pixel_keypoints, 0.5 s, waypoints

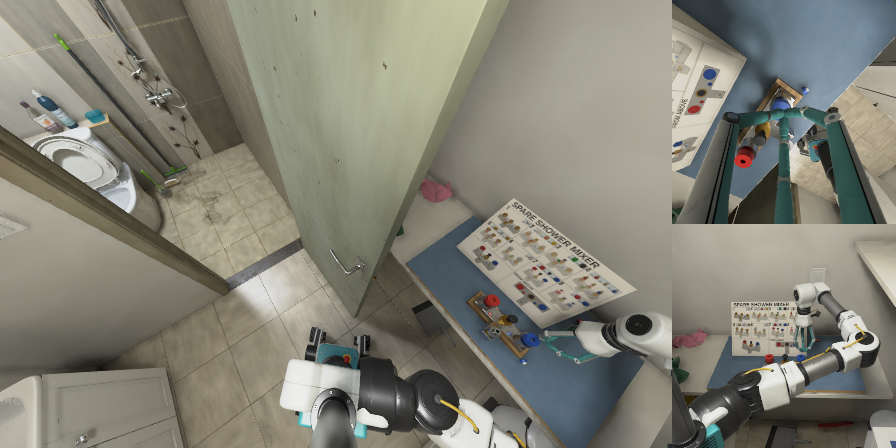R 679 379 719, 1 51 86, -77 55 -32, 0, tips 0 -6 200, 5 3 200, -4 3 200. Base. Camera 1827, -1 -51 -86

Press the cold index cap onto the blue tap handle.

R742686503709683505705693500t500505498i493496497m507496497 B500500500
